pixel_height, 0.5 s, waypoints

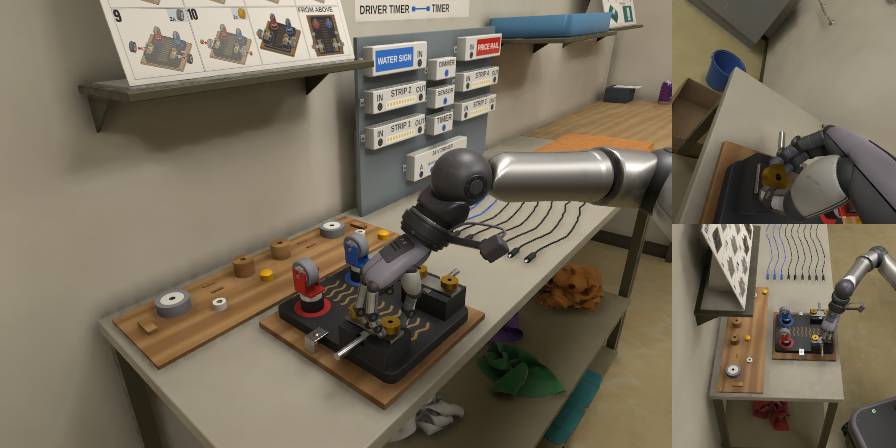R 53 350 475, 3 100 1, -97 3 -24, 18, tips 12 24 104, 20 55 106, 5 55 105, -8 35 48. Base. Camera 426, -2 40 92, 100 5 0

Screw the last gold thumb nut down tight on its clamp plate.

R388321078501651503485t503510497i499493498m500494497r500501498
